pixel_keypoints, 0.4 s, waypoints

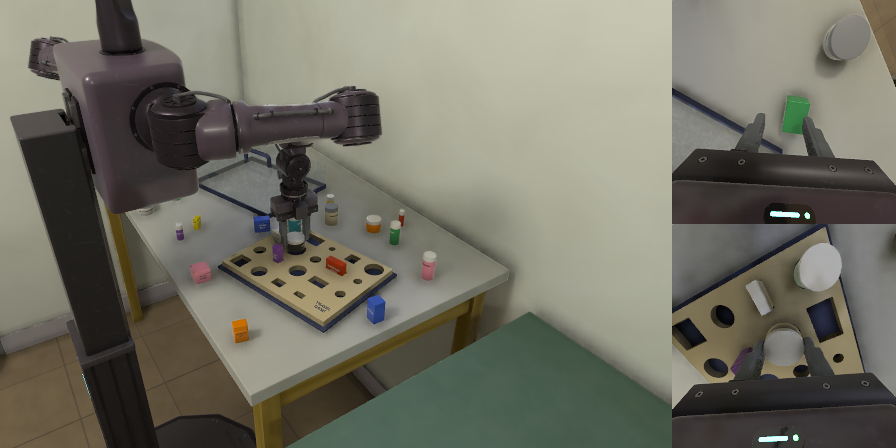R -106 35 1327, -2 86 51, 87 -23 43, 50. L -487 -142 1597, -1 86 51, -99 -9 12, 49. Base. Camera 771, 2 -86 -51

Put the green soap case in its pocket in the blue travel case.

R457457500448522501469515499 L334380514330432514350436512 B500500500
